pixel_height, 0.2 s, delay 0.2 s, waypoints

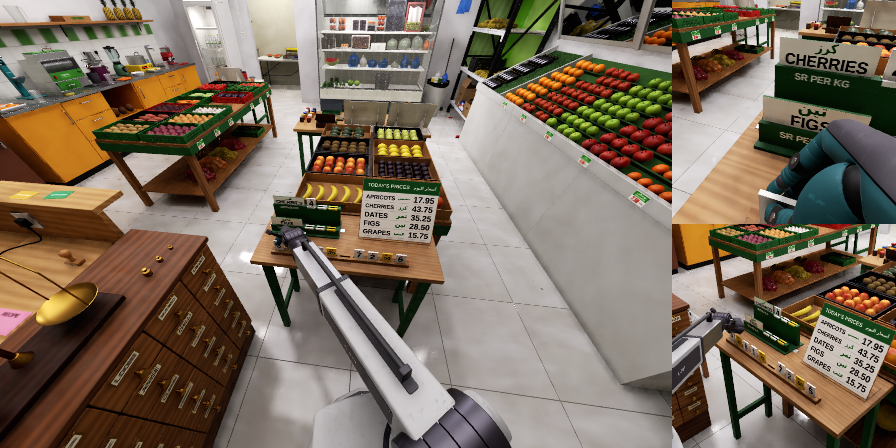R -266 761 694, -56 82 7, 12 0 99, 1, tips 15 39 121, 23 55 121, 6 55 122, -8 29 71, -16 30 62. Base. Camera 838, 0 68 73, 100 0 0

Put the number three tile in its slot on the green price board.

R279225157500499500499t501508497i500497499m500497499r500499495l500500497 B500500500
